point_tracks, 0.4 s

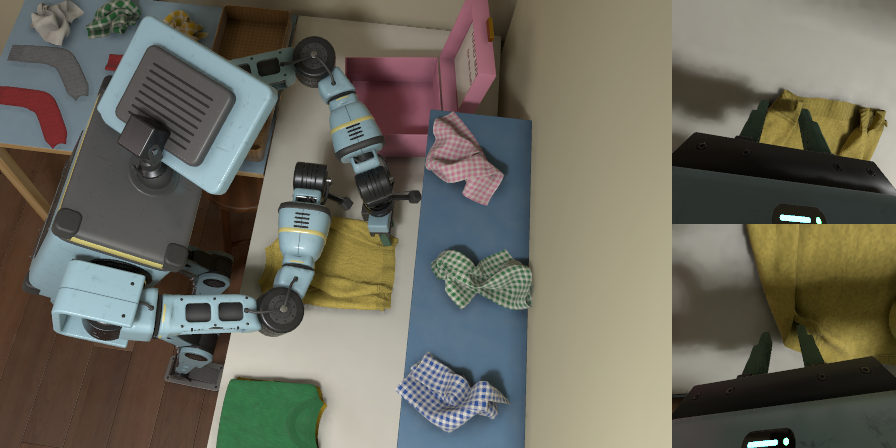R -53 -25 1766, 2 37 93, -13 92 -36, 36. L 128 21 1745, 22 52 83, -15 85 -50, 44. Base. Camera 2399, -1 -44 -90
0: (311.5, 193.4, 1.654)
1: (315.4, 202.7, 1.776)
2: (312.1, 223.3, 1.755)
10: (379.0, 205.3, 1.646)
11: (385.5, 242.8, 1.729)
12: (388.5, 220.7, 1.761)
base: (0.000, 0.000, 0.000)

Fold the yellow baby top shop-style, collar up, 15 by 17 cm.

0: (313.1, 197.6, 1.677)
1: (316.6, 207.8, 1.798)
2: (313.3, 228.0, 1.776)
10: (379.1, 209.1, 1.665)
11: (385.6, 246.1, 1.748)
12: (388.5, 224.2, 1.780)
